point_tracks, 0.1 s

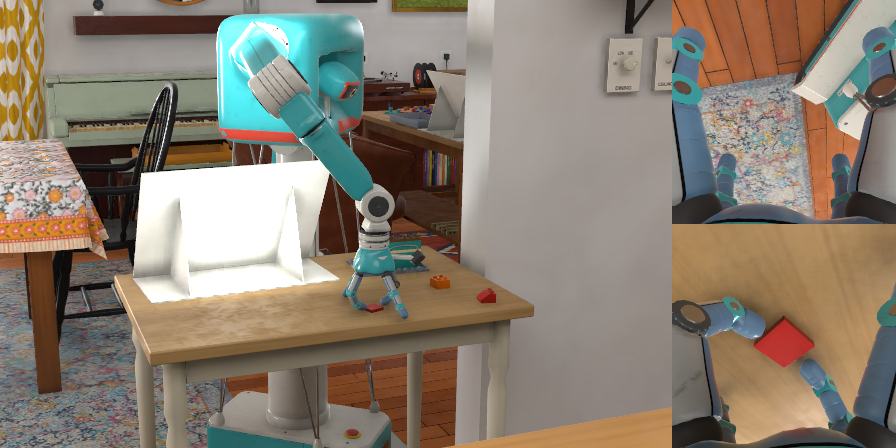R 75 167 1871, 0 97 23, -80 13 -59, 39, tips 0 -26 112, 94 0 110, 0 26 112, -90 0 114. L -102 211 2858, 6 98 18, 83 5 -56, 126, tips 0 73 123, 73 0 123, 0 -73 123, -73 0 123. Base. Camera 1339, 0 -97 -23
0: (373.1, 248.2, 1.844)
1: (383.7, 303.4, 1.888)
2: (360.8, 308.9, 1.853)
3: (0.000, -0.026, 0.112)
4: (0.094, 0.000, 0.110)
5: (0.000, 0.026, 0.112)
6: (-0.090, 0.000, 0.114)
10: (299.3, 253.7, 2.837)
11: (321.4, 294.2, 2.817)
12: (282.8, 289.8, 2.898)
13: (0.000, 0.073, 0.123)
14: (0.073, 0.000, 0.123)
15: (0.000, -0.073, 0.123)
16: (-0.073, 0.000, 0.123)
base: (0.000, 0.000, 0.000)

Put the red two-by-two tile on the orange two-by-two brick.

0: (373.2, 250.3, 1.845)
1: (383.8, 305.4, 1.889)
2: (360.8, 310.9, 1.854)
4: (0.097, 0.000, 0.108)
5: (0.000, 0.026, 0.111)
6: (-0.094, 0.000, 0.110)
10: (299.3, 253.7, 2.837)
11: (321.3, 294.3, 2.817)
12: (282.7, 289.8, 2.898)
